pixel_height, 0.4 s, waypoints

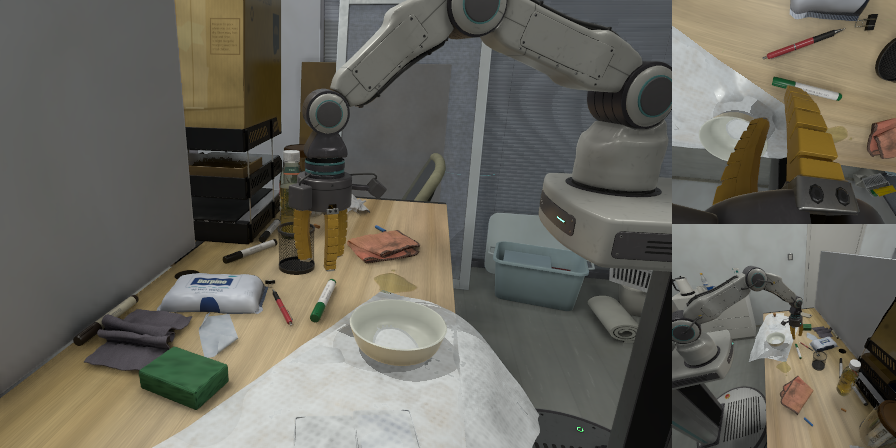R -15 315 733, 0 100 0, -31 0 95, 41. Camera 425, 1 32 95, 100 -2 0

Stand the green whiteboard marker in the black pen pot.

R322268093500499500499
